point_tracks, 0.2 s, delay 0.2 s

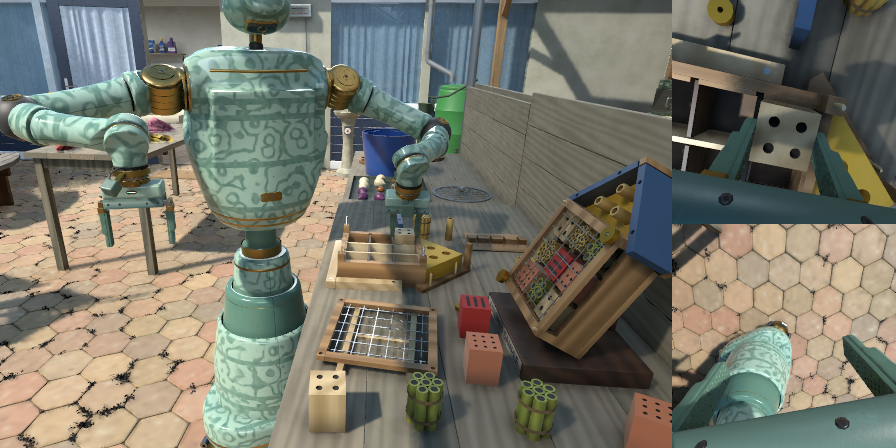R -404 31 933, -2 94 34, -98 5 -18, 110. L 185 23 1217, 1 83 56, 100 4 -8, 52. Base. Camera 514, 1 -94 -34
0: (132.3, 181.6, 0.892)
1: (173.1, 235.9, 0.945)
2: (106.7, 239.5, 0.921)
10: (406.8, 193.0, 1.150)
11: (416.8, 232.0, 1.214)
12: (389.9, 230.8, 1.220)
base: (0.000, 0.000, 0.000)

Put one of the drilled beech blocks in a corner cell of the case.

0: (132.4, 181.5, 0.892)
1: (173.2, 235.9, 0.945)
2: (106.7, 239.4, 0.921)
10: (406.9, 193.7, 1.152)
11: (414.9, 232.6, 1.216)
12: (391.7, 231.6, 1.220)
